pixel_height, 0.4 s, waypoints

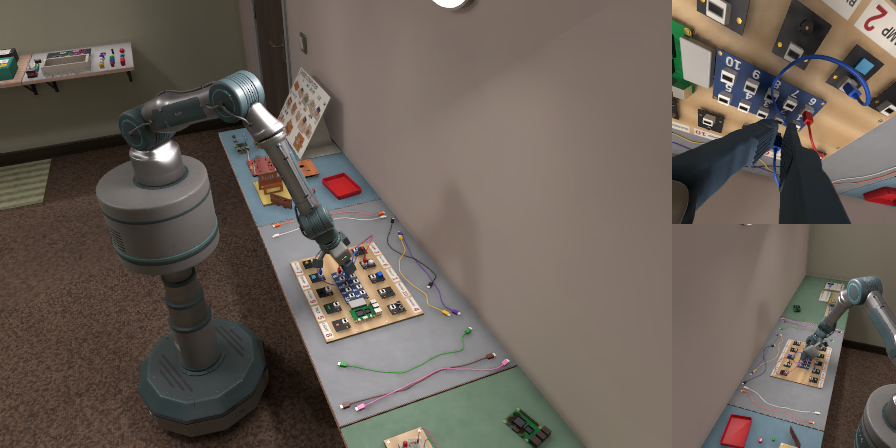R 8 1001 1166, 33 90 28, -53 -7 85, 9. Base. Camera 1063, -2 58 81, 100 3 0

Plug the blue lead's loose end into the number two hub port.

R347271044500502499497 B500500500
